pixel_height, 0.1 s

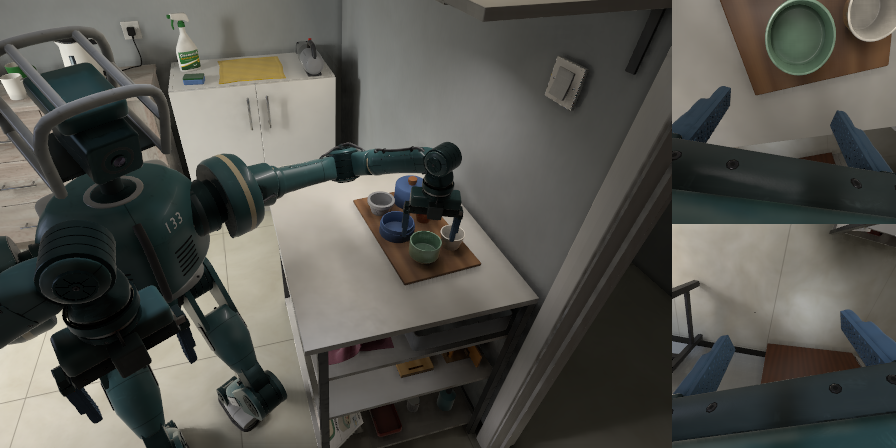R -238 484 275, 0 100 0, 76 0 65, 110. L 228 672 769, -1 100 0, 99 1 -14, 104. Base. Camera 812, 0 64 77, 100 0 0

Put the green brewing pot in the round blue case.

R143379329 L430231122501514500500 B500500500
